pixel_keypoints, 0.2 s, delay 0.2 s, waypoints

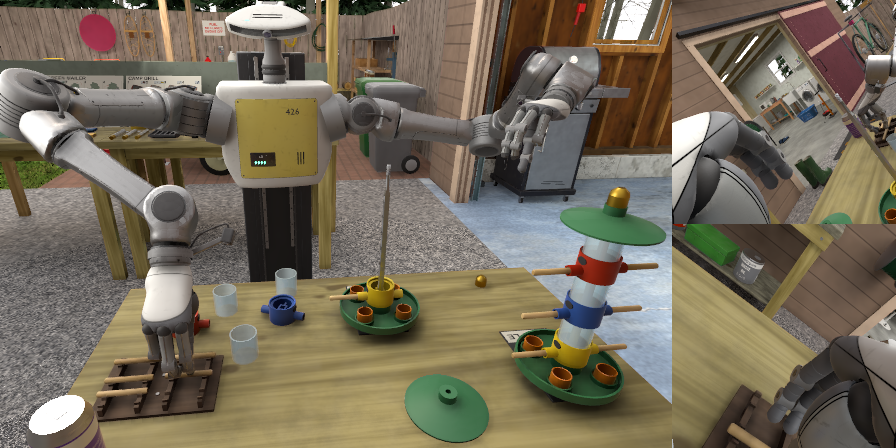R -237 211 637, -1 91 41, 12 41 -91, 21, tips 15 32 134, 26 69 136, 7 69 136, -11 43 71. L 352 -128 788, -35 94 2, 58 20 79, 66, tips 12 -10 134, 25 -92 136, 7 -92 135, -11 -44 72. Base. Camera 513, 1 -91 -41

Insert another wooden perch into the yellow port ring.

R342618514355699509351724516t500500500i500498500m500499500r500500500 L700314499683412502673389496t500500500i500500500m500500500r500500498 B500500499
